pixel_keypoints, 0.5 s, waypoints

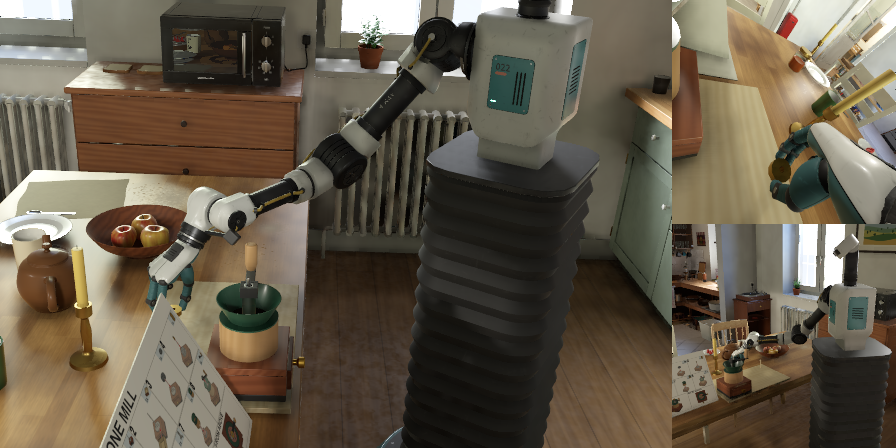R -334 174 1564, -5 91 41, -70 26 -66, 26, tips 15 27 124, 24 68 125, 7 68 125, -10 40 60, -21 40 54. Base. Camera 902, 4 -91 -41

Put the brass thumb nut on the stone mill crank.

R356497450363576449352584454t502519495i498489497m499491497r500501497l500502497
